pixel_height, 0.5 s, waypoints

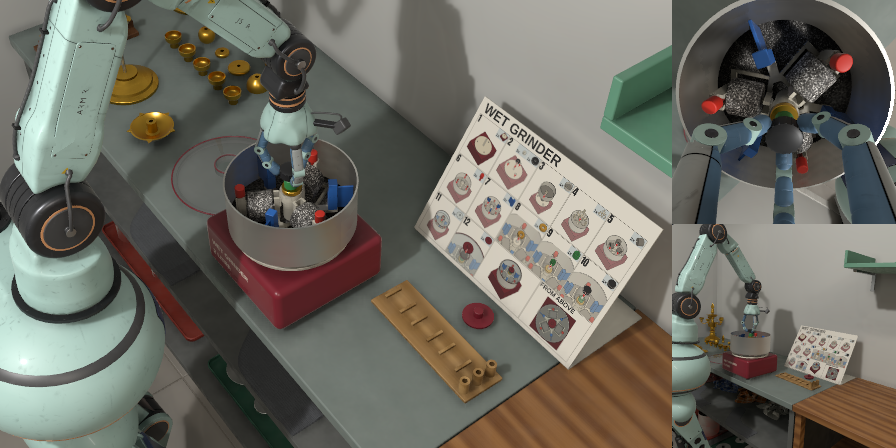R -79 1109 1180, 0 100 0, -68 0 -74, 32, tips 0 -23 147, 21 12 147, -21 12 147. Base. Camera 1365, 0 73 69, 100 0 0

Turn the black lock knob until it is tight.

R290169256500428500507t500497500i502502500m497501500
